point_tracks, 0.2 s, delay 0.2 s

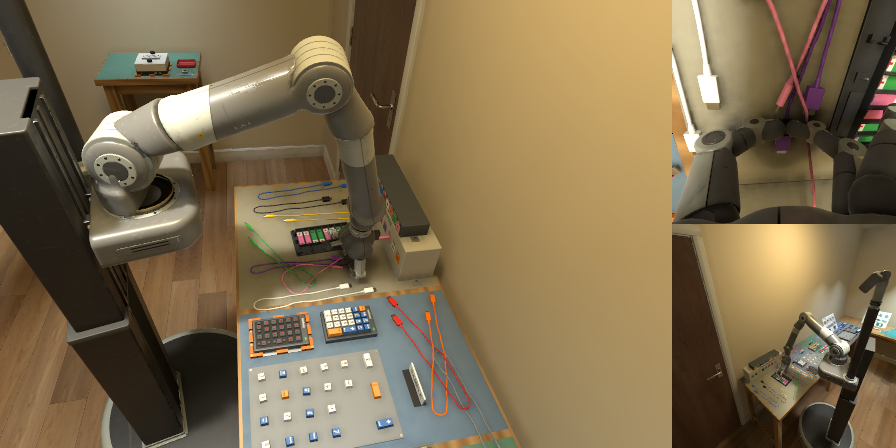R 46 124 1214, -11 62 78, -28 -77 57, 0, tips 0 -11 157, 30 125 157, 0 12 160, -30 125 157. Base. Camera 1716, 7 -73 -68
0: (355.8, 240.7, 1.120)
1: (350.9, 266.2, 1.208)
2: (348.9, 260.8, 1.220)
3: (0.000, -0.011, 0.157)
4: (0.030, 0.125, 0.157)
5: (0.000, 0.012, 0.160)
6: (-0.030, 0.125, 0.157)
base: (0.000, 0.000, 0.000)

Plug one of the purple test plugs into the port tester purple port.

0: (355.7, 239.4, 1.119)
1: (350.7, 265.0, 1.207)
2: (348.6, 259.5, 1.218)
3: (0.000, -0.009, 0.157)
4: (0.030, 0.121, 0.160)
5: (0.000, 0.008, 0.158)
6: (-0.030, 0.121, 0.160)
